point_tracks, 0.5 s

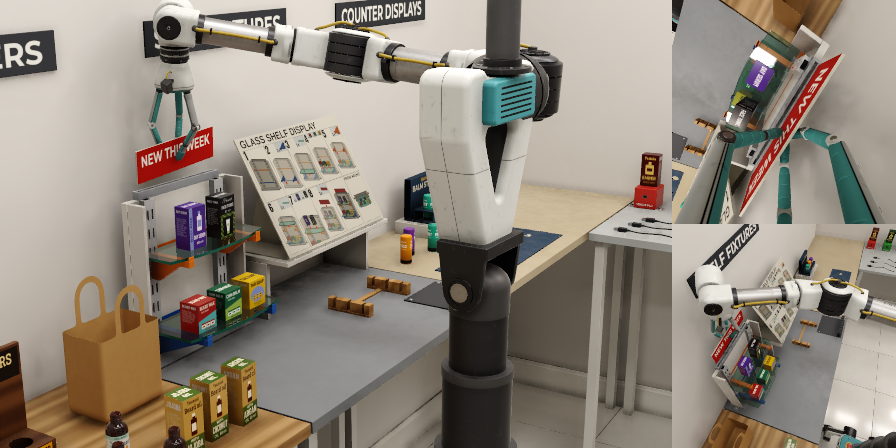R -341 -148 2123, -6 92 39, -84 -25 48, 0, tips 0 -8 199, 4 3 199, -4 3 198. Base. Camera 837, -1 -96 -27
0: (173.9, 98.7, 2.076)
1: (177.8, 154.5, 2.118)
2: (170.7, 152.4, 2.127)
3: (0.000, -0.008, 0.199)
4: (0.004, 0.003, 0.199)
5: (-0.004, 0.003, 0.198)
base: (0.000, 0.000, 0.000)

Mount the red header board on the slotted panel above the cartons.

0: (174.8, 102.5, 2.075)
1: (181.5, 159.0, 2.114)
2: (169.0, 155.3, 2.130)
3: (0.000, 0.009, 0.192)
4: (-0.015, -0.008, 0.189)
5: (0.014, -0.008, 0.190)
